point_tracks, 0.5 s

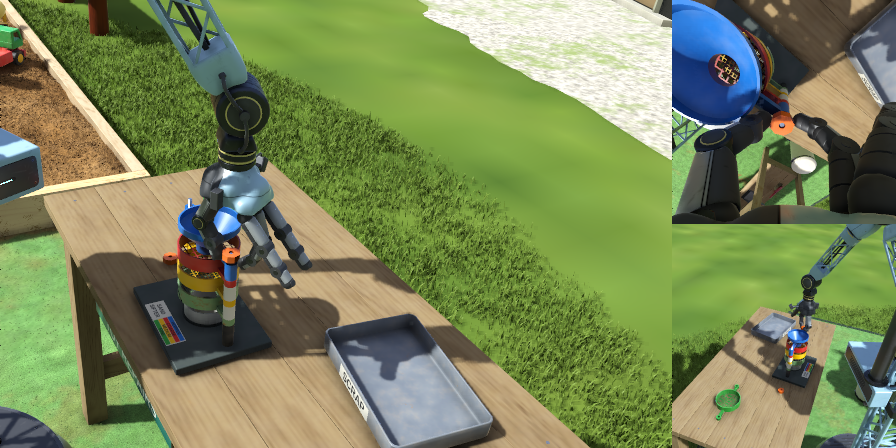R -178 52 1164, -12 85 52, 91 31 -29, 28, tips 0 -29 176, 30 124 158, 0 22 177, -30 123 159. Base. Camera 1652, 12 -85 -52
0: (234.5, 192.4, 1.102)
1: (219.8, 248.5, 1.171)
2: (243.6, 257.3, 1.157)
3: (0.000, -0.029, 0.176)
4: (0.030, 0.124, 0.158)
5: (0.000, 0.022, 0.177)
6: (-0.030, 0.123, 0.159)
base: (0.000, 0.000, 0.000)

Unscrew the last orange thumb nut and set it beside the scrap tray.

0: (234.5, 193.0, 1.101)
1: (224.1, 255.6, 1.155)
2: (239.3, 251.5, 1.171)
3: (0.000, -0.009, 0.168)
4: (0.030, 0.109, 0.169)
5: (0.000, -0.004, 0.166)
6: (-0.030, 0.110, 0.169)
